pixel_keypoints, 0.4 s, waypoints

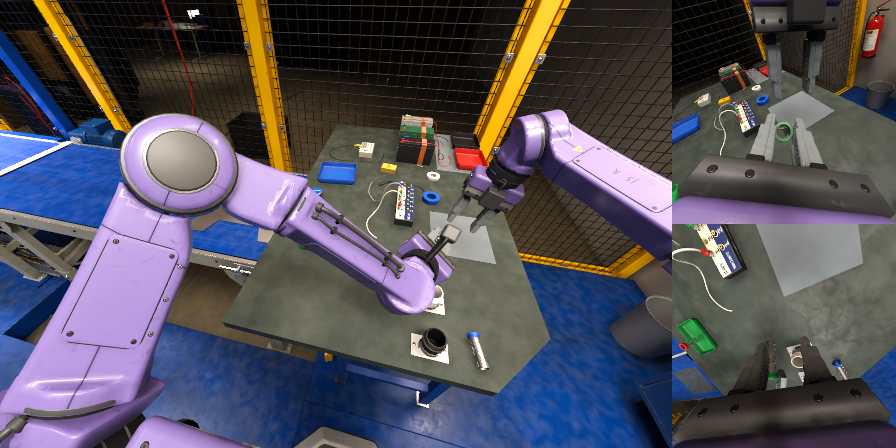R 294 -8 564, -20 65 73, 88 45 -15, 44. L 230 34 545, 59 -33 74, 64 74 -18, 25. Camera 1427, 0 -72 -70

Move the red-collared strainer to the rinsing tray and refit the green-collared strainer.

R689457431638494478667509475 L591551446609542473601531472
